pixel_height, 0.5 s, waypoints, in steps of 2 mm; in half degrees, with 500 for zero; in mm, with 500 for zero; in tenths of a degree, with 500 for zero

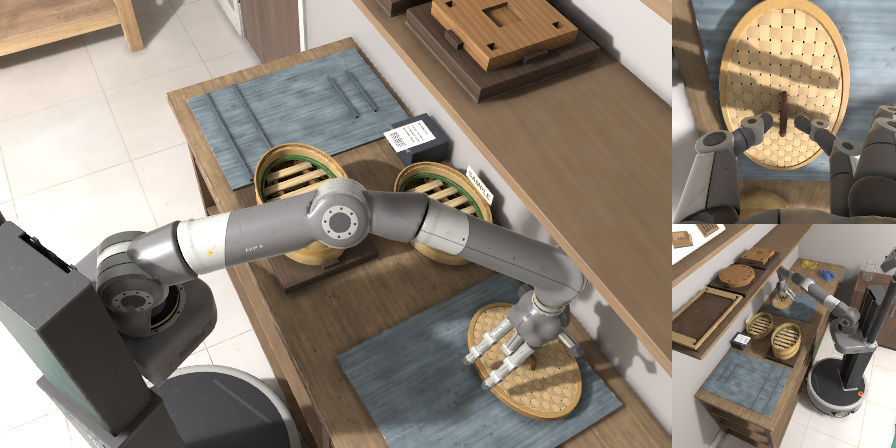R 387 1247 640, 1 100 0, -88 0 -47, 28, tips 0 -27 176, 30 122 160, 0 24 178, -30 125 157. Base. Camera 2134, 0 79 61, 100 0 0

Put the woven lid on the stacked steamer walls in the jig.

R526347444500500500481t500510500i500503497m500490500r500500501
